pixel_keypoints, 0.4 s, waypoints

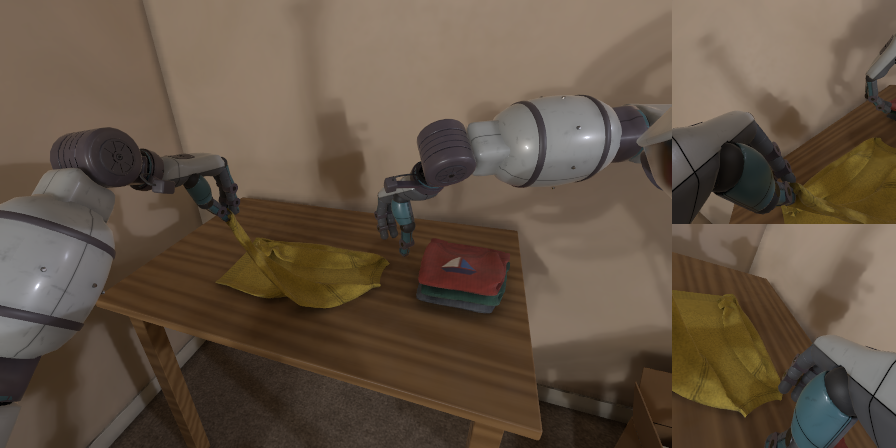R 131 33 765, 5 88 48, -33 -44 84, 54, tips 21 21 153, 30 95 155, 6 95 155. L -221 -29 700, 21 65 73, -38 75 -55, 0, tips 21 -49 154, 30 -68 156, 6 -63 155. Base. Camera 551, -5 -88 -48

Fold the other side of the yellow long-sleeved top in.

R560445500565532504552510497t500501500i500500500m499501500 L380376561400454546405445547t502481494i499513495m501507496 B500500500
